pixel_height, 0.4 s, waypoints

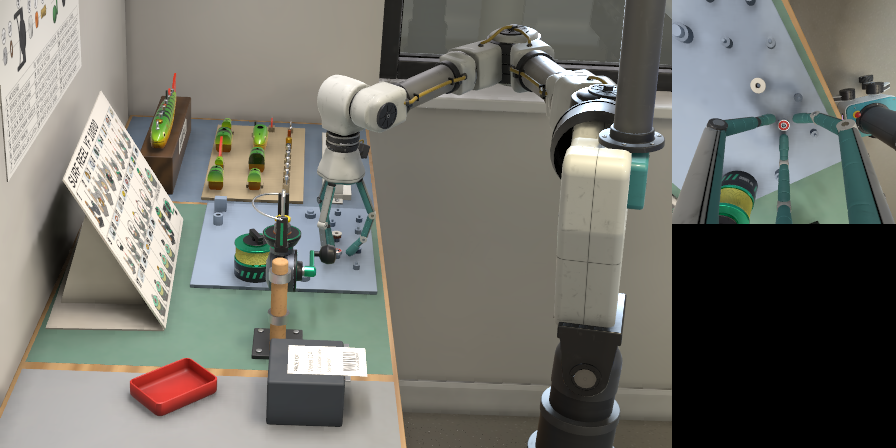R 50 925 1856, 1 100 0, 51 0 -86, 31, tips 0 -21 200, 19 11 200, -19 11 200. Camera 951, 2 43 90, 100 -5 0

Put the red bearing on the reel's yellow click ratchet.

R336248025500500500489t500505500i495497500m505497500
